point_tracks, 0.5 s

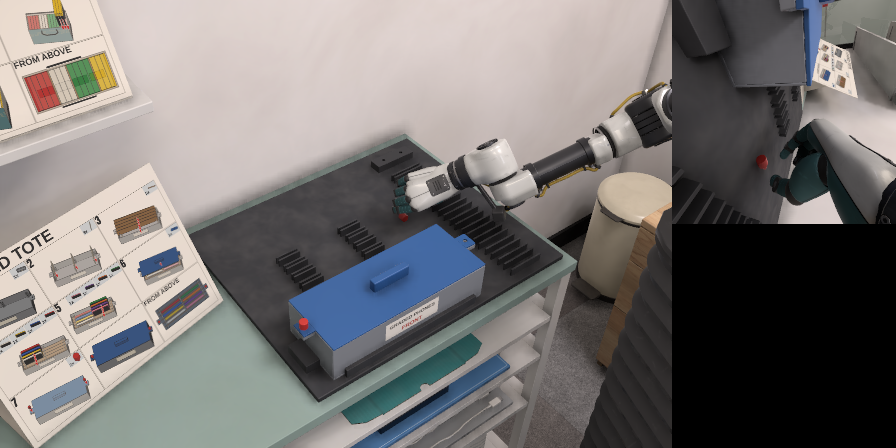R 143 -40 1623, -43 16 89, -81 36 -46, 14, tips 15 27 124, 15 67 125, 7 44 74, -10 40 66, -21 40 59. Base. Camera 1106, -1 -75 -67
0: (434.6, 192.7, 1.516)
1: (409.7, 201.2, 1.631)
2: (397.3, 206.8, 1.615)
3: (0.015, 0.027, 0.124)
4: (0.015, 0.067, 0.125)
5: (0.007, 0.044, 0.074)
6: (-0.010, 0.040, 0.066)
7: (-0.021, 0.040, 0.059)
base: (0.000, 0.000, 0.000)

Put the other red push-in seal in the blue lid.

0: (435.7, 202.6, 1.527)
1: (410.9, 209.9, 1.641)
2: (398.5, 215.6, 1.626)
